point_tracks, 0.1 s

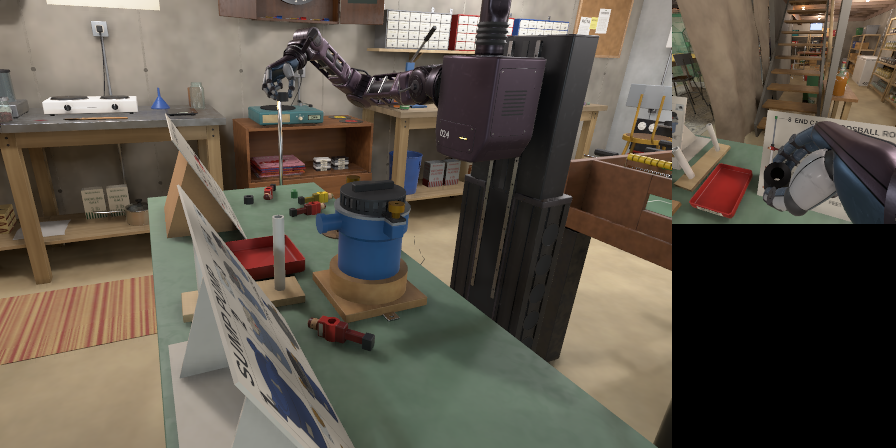R -137 -328 1091, 17 95 -28, -96 9 -28, 23, tips 13 19 105, 20 55 105, 5 55 105, -8 36 47, -18 35 43. Base. Camera 1245, 3 -93 -37
0: (274.3, 52.9, 1.124)
1: (288.9, 92.8, 1.097)
2: (271.8, 92.9, 1.085)
3: (0.013, 0.019, 0.105)
4: (0.020, 0.055, 0.105)
5: (0.005, 0.055, 0.105)
6: (-0.008, 0.036, 0.047)
7: (-0.018, 0.035, 0.043)
base: (0.000, 0.000, 0.000)

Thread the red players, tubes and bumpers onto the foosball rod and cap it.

0: (274.3, 52.9, 1.124)
1: (286.1, 92.8, 1.095)
2: (274.7, 92.9, 1.087)
3: (0.014, 0.034, 0.101)
4: (0.019, 0.047, 0.103)
5: (0.005, 0.049, 0.103)
6: (-0.009, 0.036, 0.047)
7: (-0.018, 0.034, 0.043)
base: (-0.011, -0.024, 0.015)
